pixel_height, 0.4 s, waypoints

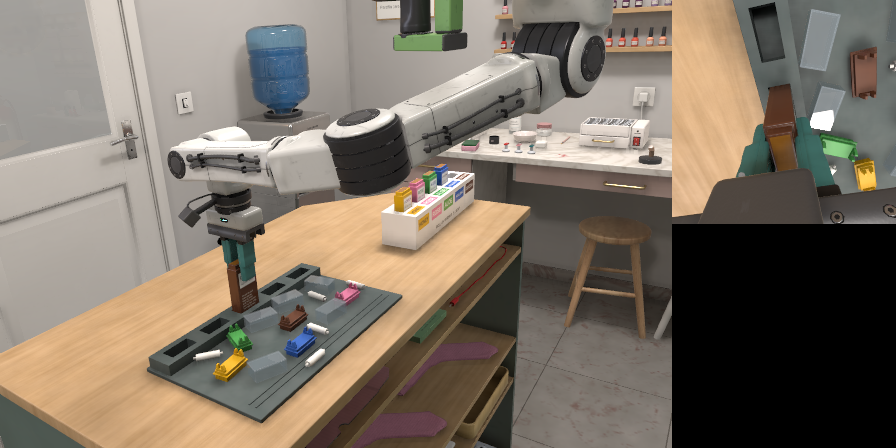R -200 430 939, 0 100 0, 82 0 -57, 23. Base. Camera 531, -2 35 94, 100 6 0

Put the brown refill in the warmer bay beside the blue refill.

R245247136500500500477 B500500500
